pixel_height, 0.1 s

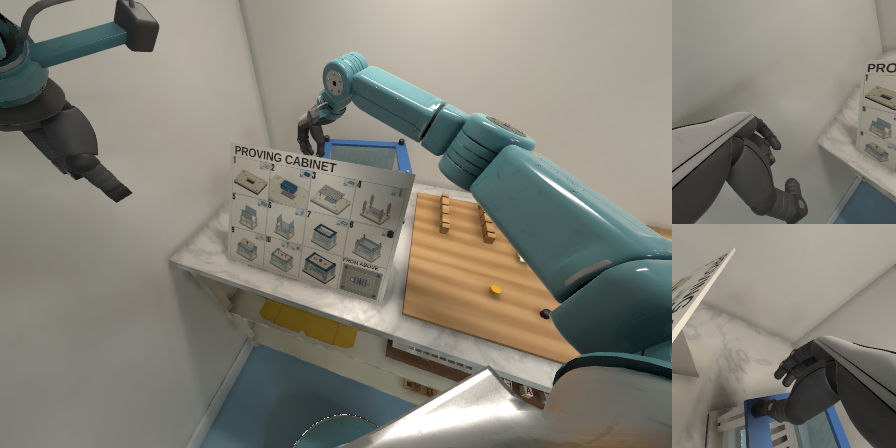R -61 305 562, 0 100 0, -66 0 75, 31, tips 16 23 125, 24 69 126, 6 69 125. L -269 161 215, 1 100 0, 84 0 -54, 30, tips 16 -16 107, 16 -78 107, 6 -44 74. Base. Head -22 46. Camera 505, 0 72 70, 100 0 0

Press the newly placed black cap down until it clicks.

R312147220500500500504t500498500i500501500m500502500 L108188344t500500500i500500500m500500499 B500500500
